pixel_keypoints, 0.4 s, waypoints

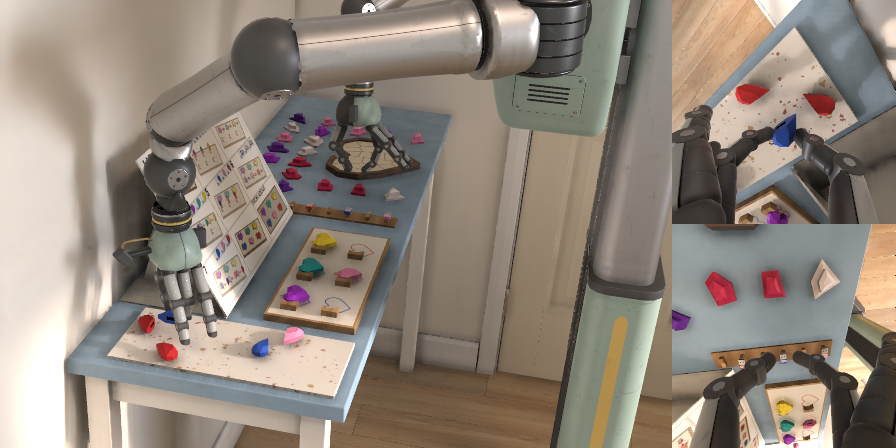R 43 -121 2010, -2 95 30, 97 8 -21, 18, tips 0 -19 144, 23 102 129, 0 18 146, -23 102 129. L -253 136 1539, -3 92 40, -54 -35 77, 21, tips 0 20 145, 23 -85 142, 0 -19 146, -23 -83 143. Base. Camera 1669, 5 -90 -44

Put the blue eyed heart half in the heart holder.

R521325500510410500530412500t500500500i500500500m500500500r500500500 L368503504366603499380608513t500490496i500503502m500516494r500505502 B500500500
